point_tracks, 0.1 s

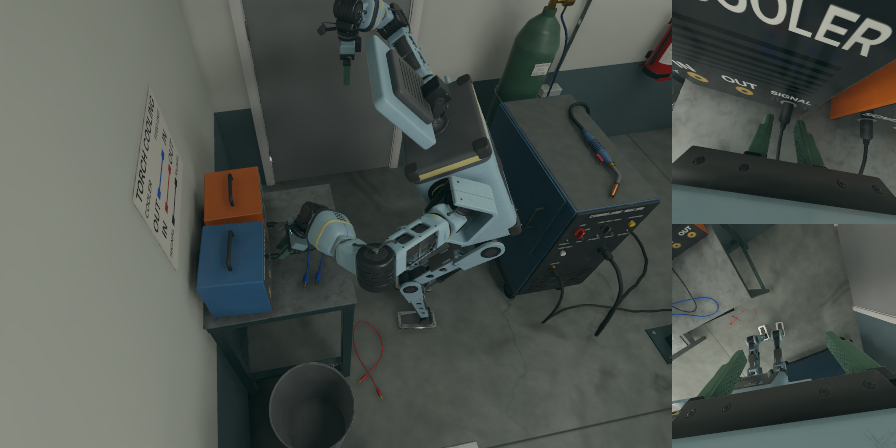R 37 -522 1405, 0 60 80, 3 -80 60, 110. L -182 90 1372, -57 57 59, -18 -79 59, 30. Base. Camera 2049, -1 -60 -80
0: (346.6, 36.0, 1.309)
1: (345.7, 81.2, 1.366)
2: (346.2, 59.3, 1.444)
10: (298.8, 229.8, 1.301)
11: (279.5, 244.1, 1.386)
12: (281.0, 256.3, 1.357)
base: (0.000, 0.000, 0.000)

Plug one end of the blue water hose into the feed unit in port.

0: (346.6, 36.1, 1.309)
1: (345.7, 81.2, 1.366)
2: (346.2, 59.3, 1.444)
10: (305.7, 224.7, 1.291)
11: (285.2, 241.7, 1.371)
12: (289.3, 254.3, 1.341)
